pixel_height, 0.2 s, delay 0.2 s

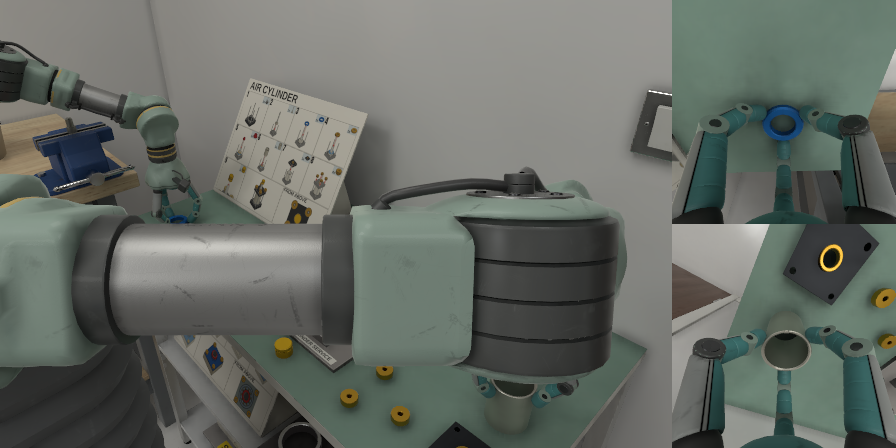R 217 497 442, 0 100 0, -67 0 75, 52, tips 0 -31 146, 31 18 147, -30 18 147. L -383 551 988, 0 100 0, -34 0 -94, 46, tips 0 29 147, 27 -16 147, -29 -17 147. Base. Camera 566, -1 50 86, 100 3 0

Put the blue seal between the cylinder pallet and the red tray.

R515381068500500500485t500508498i485494496m515495496 L175213028500499500483t500495497i493504497m508505497 B500500500
